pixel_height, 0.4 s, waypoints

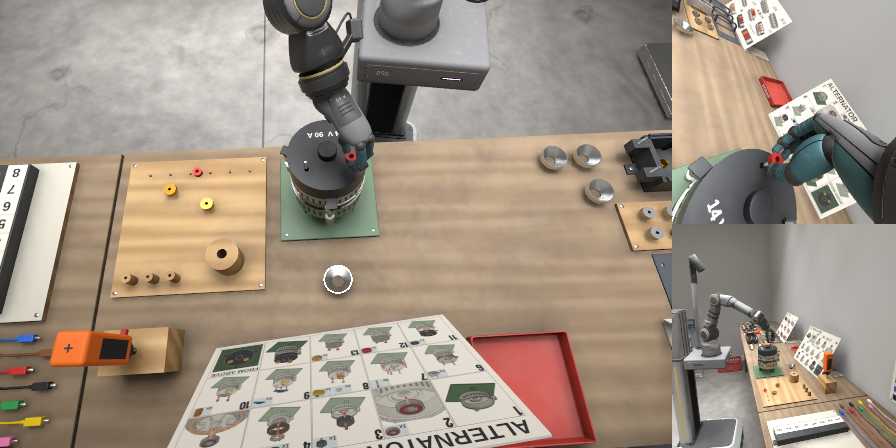R 30 472 288, 1 100 -2, 55 -3 -84, 12, tips 12 25 104, 20 49 105, 5 51 105. Base. Camera 674, 1 94 35, 100 -1 0

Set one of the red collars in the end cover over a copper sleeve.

R351155198500500499488t501507499i499497499m500497499 B500500500
